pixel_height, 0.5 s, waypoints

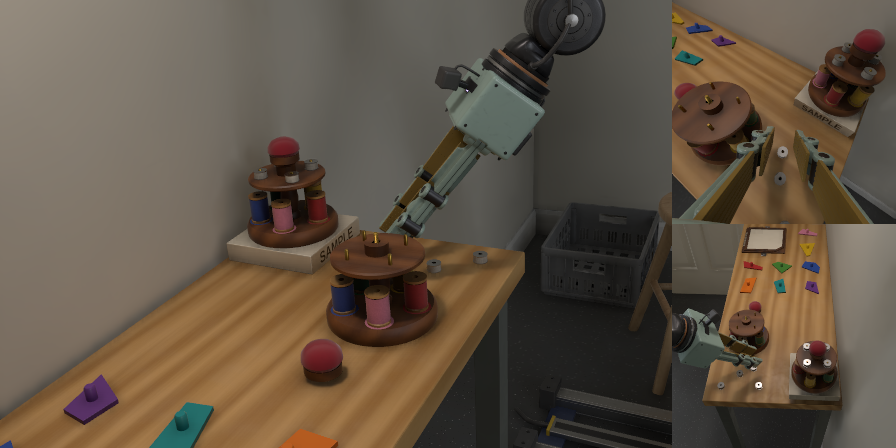R 48 415 941, -64 77 1, 1 0 100, 36. Camera 487, -4 39 92, 100 9 0

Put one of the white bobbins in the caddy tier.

R400252031500500500500
